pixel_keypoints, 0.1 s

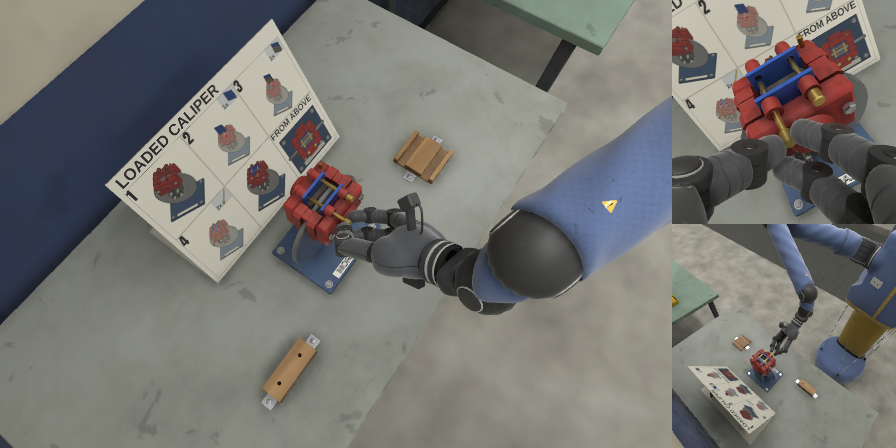R 25 8 754, -57 -22 79, 81 -27 52, 0, tips 0 -10 176, 15 14 178, -15 2 175. Base. Camera 926, -1 -38 -92

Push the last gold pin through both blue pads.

R566535500508509499521503502t500511495i500484493m500495498 B500500500
